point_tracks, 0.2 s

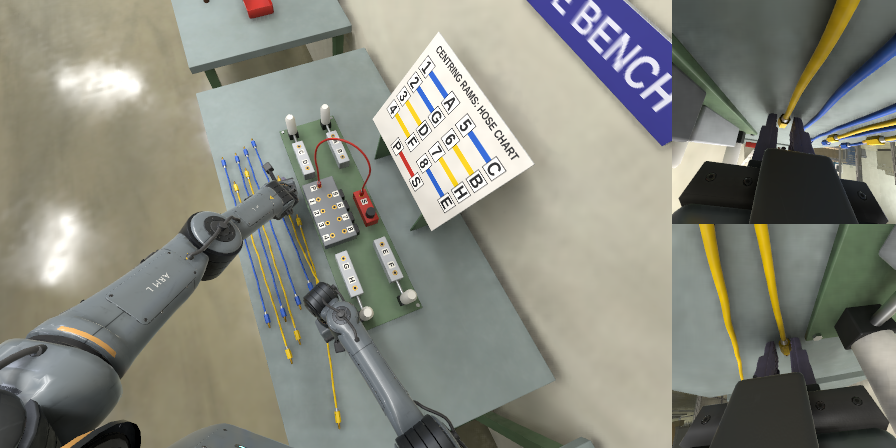R 30 332 851, 32 70 63, 86 -50 12, 20. L -197 -145 1037, -22 -36 90, -95 29 -11, 20. Base. Camera 934, 0 -36 -93
0: (331.9, 317.2, 0.775)
1: (339.6, 341.9, 0.849)
2: (351.3, 334.4, 0.854)
10: (280.6, 190.9, 0.928)
11: (273.3, 183.4, 1.035)
12: (284.3, 180.2, 1.039)
base: (0.000, 0.000, 0.000)

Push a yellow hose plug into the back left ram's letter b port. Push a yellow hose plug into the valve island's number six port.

0: (331.8, 317.2, 0.775)
1: (342.3, 340.0, 0.850)
2: (348.3, 336.2, 0.853)
10: (280.5, 190.8, 0.928)
11: (275.9, 182.5, 1.035)
12: (281.5, 180.9, 1.038)
